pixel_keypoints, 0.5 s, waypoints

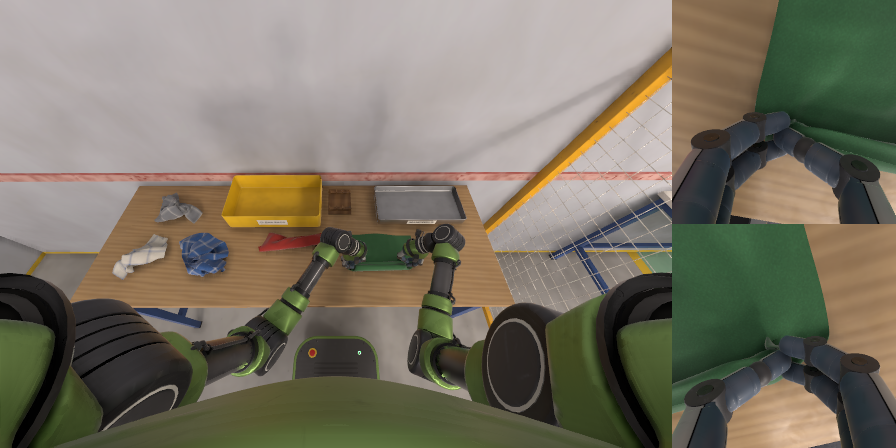R 290 152 906, 2 53 85, 97 18 -13, 0, tips 0 -3 140, 12 5 144, -12 4 143. L 65 160 902, -1 53 85, 99 -11 9, 0, tips 0 0 140, 12 -4 144, -12 -1 143. Base. Head 0 58. Camera 881, 0 -53 -85

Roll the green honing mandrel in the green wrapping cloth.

R578531518567551516572551516t500518489i500485492m500485492 L518534519518553517513554517t500483489i500518490m500515491
